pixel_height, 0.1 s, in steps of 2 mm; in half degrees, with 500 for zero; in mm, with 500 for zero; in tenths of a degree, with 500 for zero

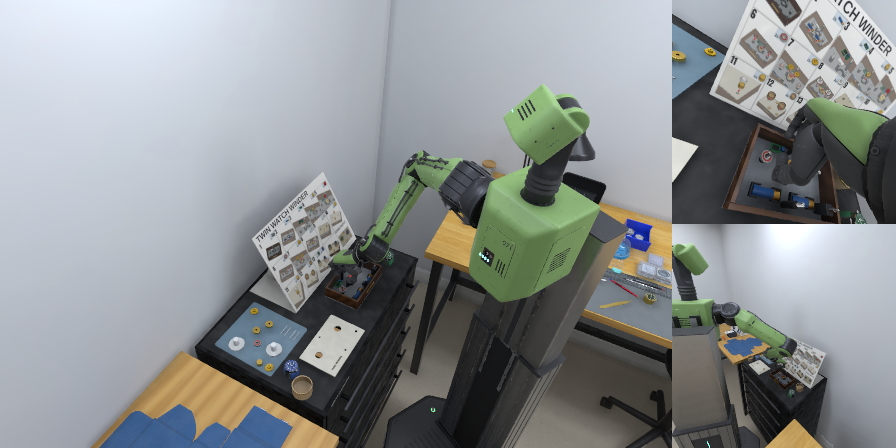R 44 1191 1096, 1 100 0, -77 1 64, 14, tips 17 26 106, 18 67 108, 6 44 74, -10 40 66. Base. Camera 2147, 1 66 76, 100 -2 0

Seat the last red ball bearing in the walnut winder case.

R342277478500500500501t500500500i500500500m500500500r500500500 B500500503
